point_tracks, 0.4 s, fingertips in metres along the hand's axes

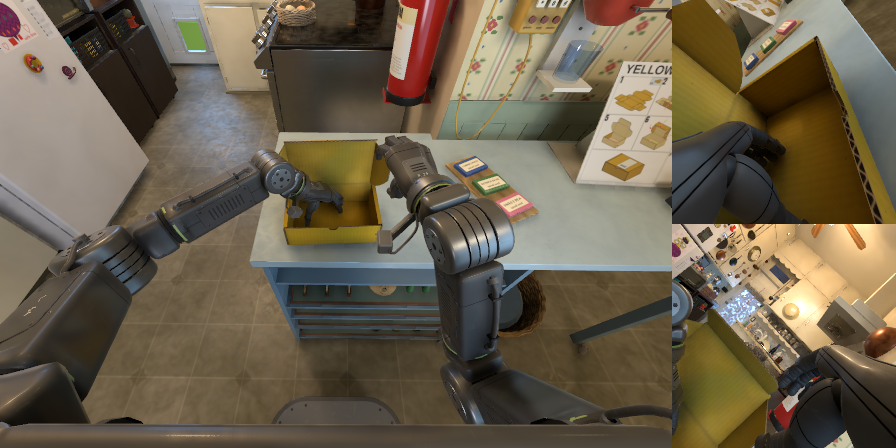R 87 -87 455, -9 -5 99, -25 -97 -7, 49, tips 13 9 104, 18 70 105, 4 70 105, -11 70 102, -23 71 92. L -31 -22 674, 0 61 79, -88 38 -29, 78, tips 13 6 104, 18 -84 105, 3 -84 105, -10 -86 102, -23 -84 88. Base. Head 0 52. Camera 1343, 0 -60 -80
0: (412.8, 159.0, 0.335)
1: (390.6, 191.8, 0.457)
2: (381.2, 152.4, 0.452)
3 thumb: (0.013, 0.009, 0.104)
4 index: (0.018, 0.070, 0.105)
5 middle: (0.004, 0.070, 0.105)
6 ring: (-0.011, 0.070, 0.102)
7 little: (-0.023, 0.071, 0.092)
10: (320.7, 179.3, 0.578)
11: (305.0, 221.6, 0.659)
12: (339.5, 207.3, 0.688)
13 thumb: (0.013, 0.006, 0.104)
14 index: (0.018, -0.084, 0.105)
15 middle: (0.003, -0.084, 0.105)
16 ring: (-0.010, -0.086, 0.102)
17 little: (-0.023, -0.084, 0.088)
base: (0.000, 0.000, 0.000)
head: (0.002, 0.909)

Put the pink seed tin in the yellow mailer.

0: (484.1, 150.3, 0.366)
1: (446.8, 194.9, 0.483)
2: (435.0, 151.3, 0.487)
3 thumb: (0.013, 0.002, 0.104)
4 index: (0.018, 0.077, 0.105)
5 middle: (0.004, 0.077, 0.105)
6 ring: (-0.011, 0.077, 0.102)
7 little: (-0.023, 0.078, 0.091)
10: (320.2, 166.0, 0.560)
11: (304.3, 210.9, 0.642)
12: (339.4, 196.8, 0.670)
13 thumb: (0.013, 0.005, 0.105)
14 index: (0.018, -0.083, 0.105)
15 middle: (0.004, -0.084, 0.105)
16 ring: (-0.010, -0.084, 0.102)
17 little: (-0.023, -0.083, 0.088)
